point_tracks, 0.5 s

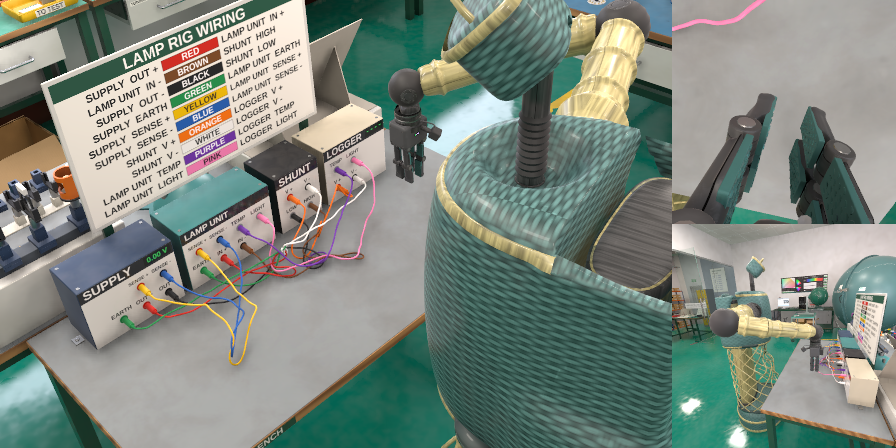R 183 -133 1990, 8 78 62, 73 -47 49, 24. Base. Camera 2064, -8 -78 -62
0: (407.3, 127.9, 1.915)
1: (402.7, 173.1, 1.979)
2: (414.7, 165.3, 2.001)
base: (0.000, 0.000, 0.000)

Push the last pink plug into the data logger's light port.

done
